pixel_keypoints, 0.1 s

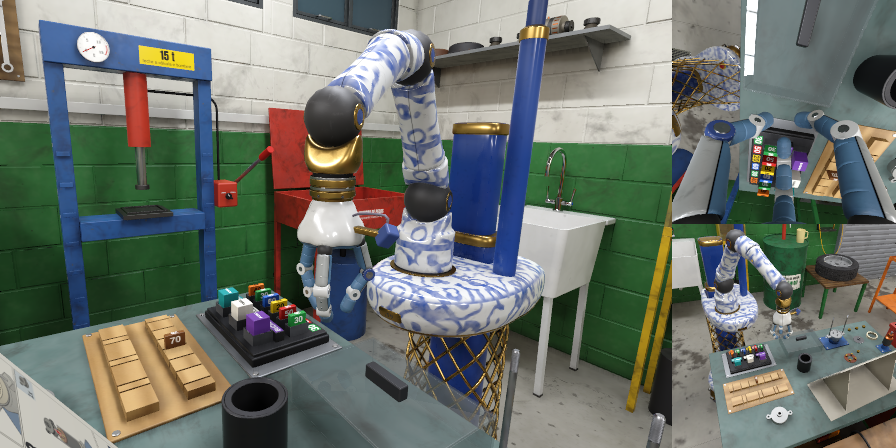R -8 111 546, -2 98 22, -95 5 -30, 29, tips 0 -22 147, 20 11 147, -20 11 147. Base. Camera 335, 3 -98 -21

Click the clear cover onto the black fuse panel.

R526506400536637416508649396t500500500i500500500m500500500 B500500500
